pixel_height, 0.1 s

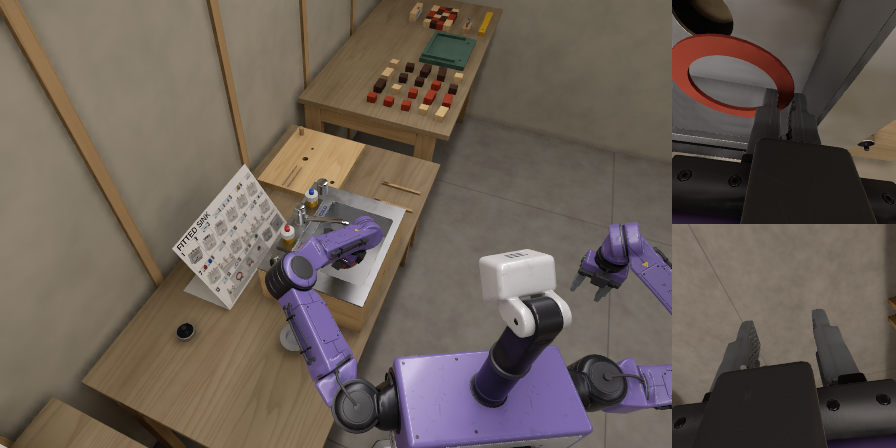R 661 994 628, 0 100 0, -85 0 52, 50. L 7 1139 820, -37 91 16, -40 0 -92, 12. Base. Camera 1323, 0 76 65, 100 0 0

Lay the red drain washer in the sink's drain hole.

R586289328 L340265138501500500488 B500500500
